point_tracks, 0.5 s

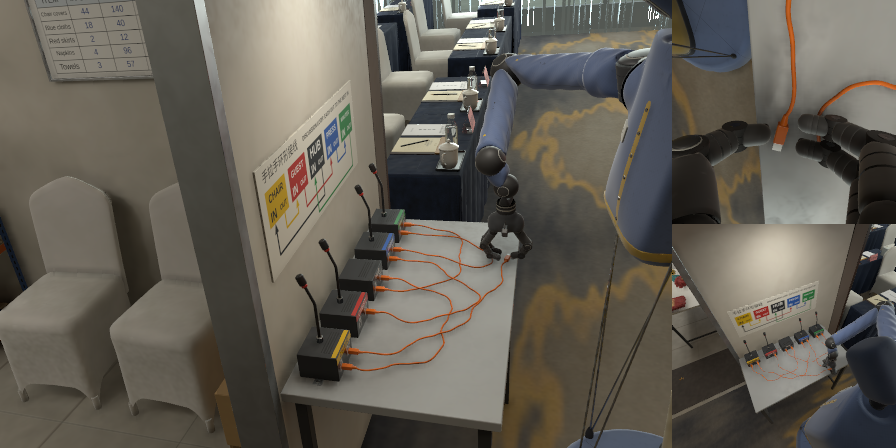R 556 108 2036, 14 85 51, -93 -6 35, 27, tips 0 -26 159, 15 24 160, -15 24 160. Base. Camera 1085, -10 -89 -45
0: (504.9, 225.0, 1.976)
1: (512.4, 256.7, 2.028)
2: (497.4, 255.6, 2.045)
3: (0.000, -0.026, 0.159)
4: (0.015, 0.024, 0.160)
5: (-0.015, 0.024, 0.160)
base: (0.000, 0.000, 0.000)

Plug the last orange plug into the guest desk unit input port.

0: (505.0, 228.2, 1.981)
1: (512.4, 259.8, 2.033)
2: (497.5, 258.6, 2.050)
5: (-0.015, 0.025, 0.160)
